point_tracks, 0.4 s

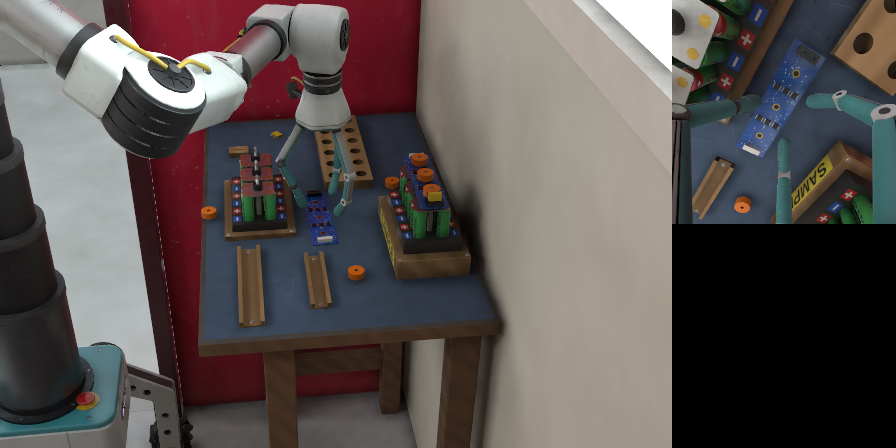R -19 -39 1476, 1 84 55, 99 -8 11, 56, tips 0 -34 199, 30 17 199, -30 18 200. Camera 804, -1 -84 -55
0: (322.4, 134.5, 1.410)
1: (300.5, 201.0, 1.472)
2: (346.3, 197.4, 1.481)
3: (0.000, -0.034, 0.199)
4: (0.030, 0.017, 0.199)
5: (-0.030, 0.018, 0.200)

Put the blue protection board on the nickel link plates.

0: (322.7, 147.1, 1.421)
1: (301.0, 212.6, 1.483)
2: (346.3, 208.9, 1.491)
